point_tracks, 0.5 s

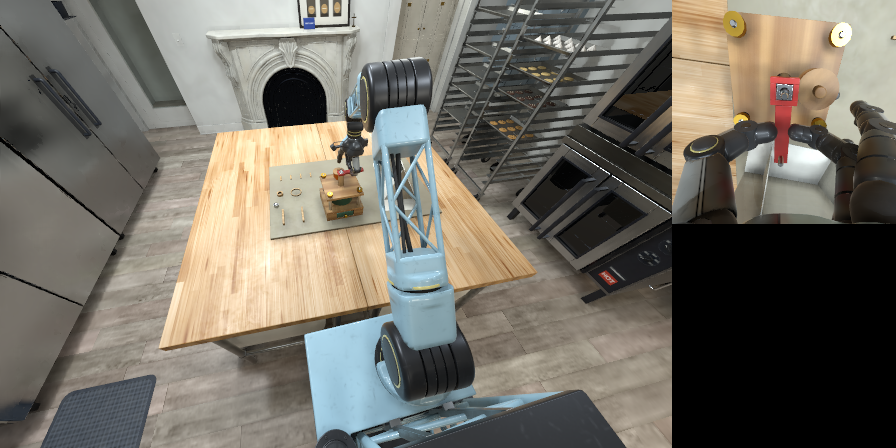R 71 -254 1060, -2 64 77, -27 -75 61, 12, tips 0 -20 159, 30 95 176, 0 15 161, -30 95 176. Base. Camera 1791, 0 -64 -77
0: (351.9, 146.6, 0.967)
1: (351.0, 171.4, 1.050)
2: (348.9, 167.4, 1.069)
3: (0.000, -0.020, 0.159)
4: (0.030, 0.095, 0.176)
5: (0.000, 0.015, 0.161)
6: (-0.030, 0.095, 0.176)
base: (0.000, 0.000, 0.000)

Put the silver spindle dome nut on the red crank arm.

0: (351.9, 146.6, 0.967)
1: (351.5, 172.3, 1.046)
2: (348.5, 166.6, 1.073)
3: (0.000, -0.027, 0.159)
4: (0.030, 0.112, 0.167)
5: (0.000, 0.024, 0.161)
6: (-0.030, 0.112, 0.167)
